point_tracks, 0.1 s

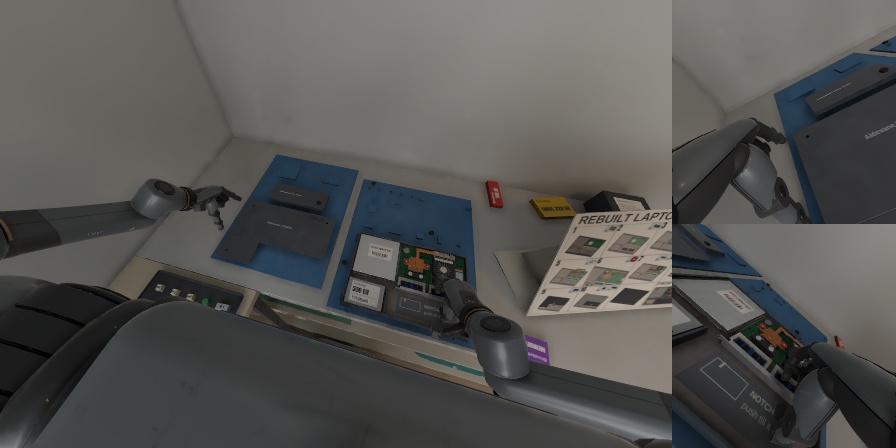R 280 206 598, 1 50 86, 19 -85 49, 18, tips 17 23 108, 26 70 109, 6 44 75, -13 40 67. L -356 -43 741, 19 55 81, -17 83 -53, 71, tips 17 13 122, 29 -104 124, 6 -44 75, -13 -40 67. Base. Head 15 57. Camera 642, 0 -55 -84
0: (461.1, 289.0, 0.494)
1: (440.1, 307.5, 0.588)
2: (439.5, 293.0, 0.607)
3: (0.017, 0.023, 0.108)
4: (0.026, 0.070, 0.109)
5: (0.006, 0.044, 0.075)
6: (-0.013, 0.040, 0.067)
10: (203.3, 185.1, 0.644)
11: (221.4, 221.5, 0.717)
12: (233.0, 199.5, 0.765)
13: (0.017, 0.013, 0.122)
14: (0.029, -0.104, 0.124)
15: (0.006, -0.044, 0.075)
16: (-0.013, -0.040, 0.067)
base: (0.000, 0.000, 0.000)
head: (0.270, 0.990)

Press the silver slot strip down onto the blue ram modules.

0: (461.0, 288.9, 0.494)
1: (440.0, 307.5, 0.588)
2: (439.4, 292.9, 0.607)
3: (0.017, 0.022, 0.108)
10: (203.3, 185.2, 0.644)
11: (221.4, 221.5, 0.718)
12: (233.0, 199.6, 0.765)
14: (0.029, -0.106, 0.124)
head: (0.272, 0.990)
